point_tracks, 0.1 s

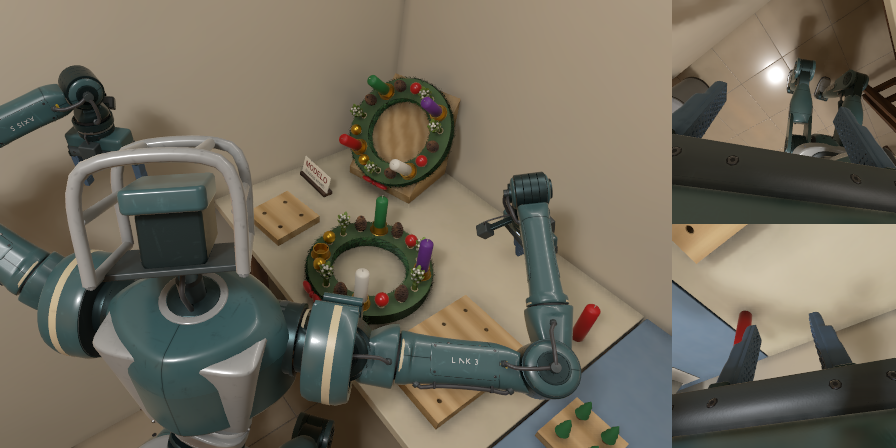R 396 75 1015, 28 64 72, -31 -65 69, 50. L -445 -84 1000, -2 73 68, 98 14 -12, 110. Base. Camera 1716, 2 -73 -68
0: (528.4, 222.1, 0.929)
1: (538.3, 271.8, 0.991)
2: (518.5, 247.6, 1.040)
10: (96.3, 130.3, 0.918)
11: (144.8, 185.5, 0.993)
12: (85.0, 177.1, 1.008)
base: (0.000, 0.000, 0.000)

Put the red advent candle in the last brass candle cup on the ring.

0: (555.8, 228.6, 0.921)
1: (562.3, 281.2, 0.978)
2: (544.6, 255.7, 1.029)
10: (96.3, 130.2, 0.918)
11: (144.8, 185.4, 0.992)
12: (85.0, 177.0, 1.008)
